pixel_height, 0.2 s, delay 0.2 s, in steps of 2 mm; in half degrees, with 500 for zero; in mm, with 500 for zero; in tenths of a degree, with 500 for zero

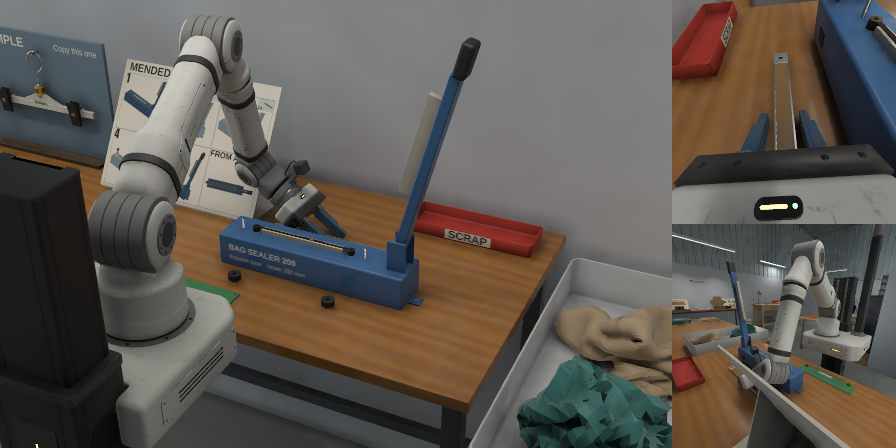R -16 987 1686, 73 57 -38, -46 -1 -89, 40. Base. Camera 1803, -1 49 87, 100 1 0

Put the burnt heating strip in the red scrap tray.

R334215437500500501500 B500500500
